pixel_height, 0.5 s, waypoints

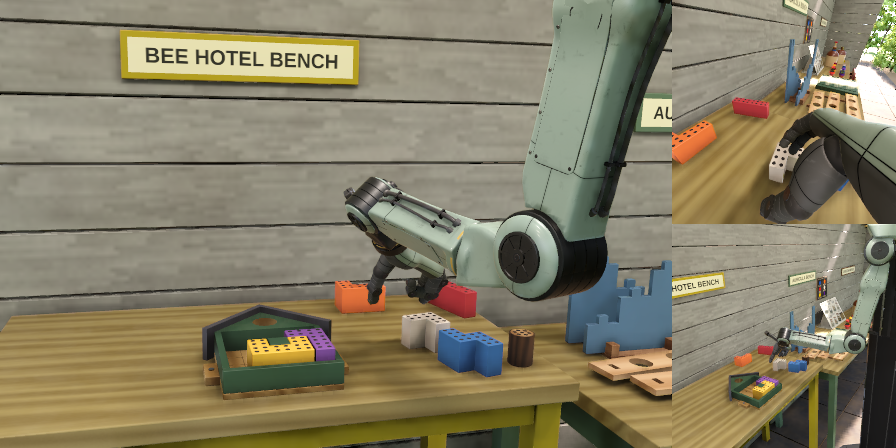R 124 347 1203, -20 87 46, 93 1 38, 80, tips 20 6 149, 31 106 150, 8 105 150, -13 48 80. Base. Camera 460, 0 18 98, 100 -2 0

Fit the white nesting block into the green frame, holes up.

R425299094513495504501t500500500i500501500m500500500r500500500
